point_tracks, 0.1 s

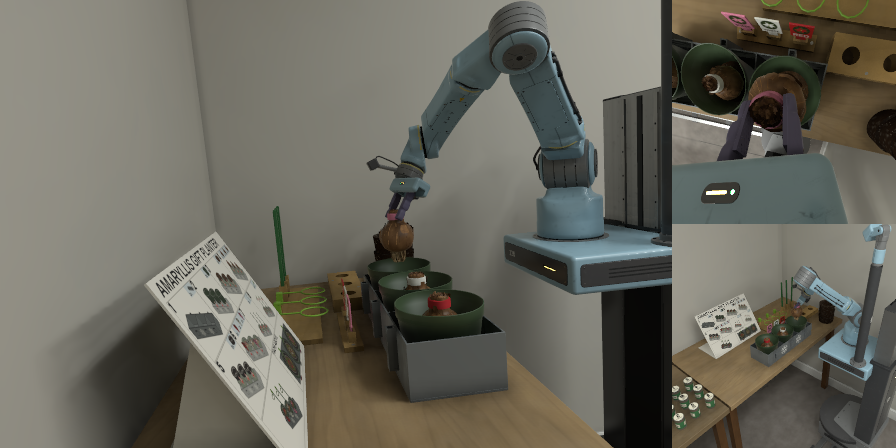R 131 -24 1059, -42 90 -12, -42 -8 90, 33. Base. Camera 369, -9 -99 -12
0: (410.7, 167.9, 1.074)
1: (396.6, 213.5, 1.035)
2: (384.7, 212.3, 1.083)
base: (0.000, 0.000, 0.000)

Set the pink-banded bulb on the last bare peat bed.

0: (411.0, 176.8, 1.077)
1: (396.4, 222.7, 1.042)
2: (385.8, 221.2, 1.085)
